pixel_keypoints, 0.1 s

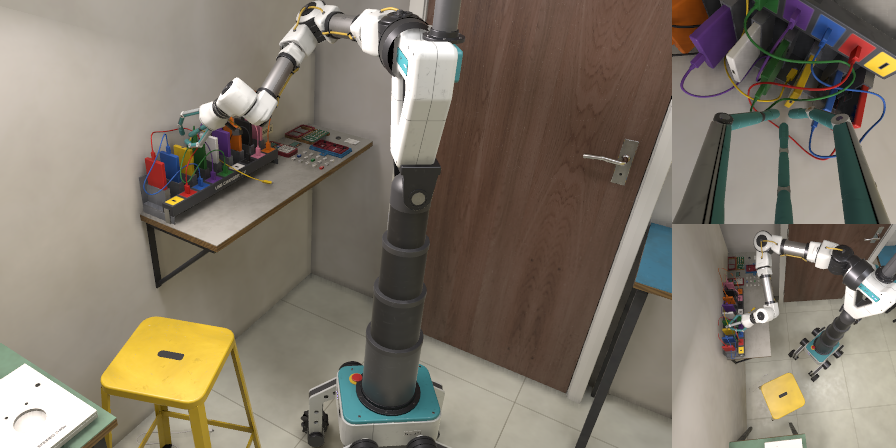R -450 -267 1739, -65 25 72, -60 41 -69, 16, tips 0 -14 199, 12 7 200, -13 7 200. Base. Camera 1737, 4 -85 -52

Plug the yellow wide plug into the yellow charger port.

R373344497359364499348370496t500497500i503501500m498502500 B500500500
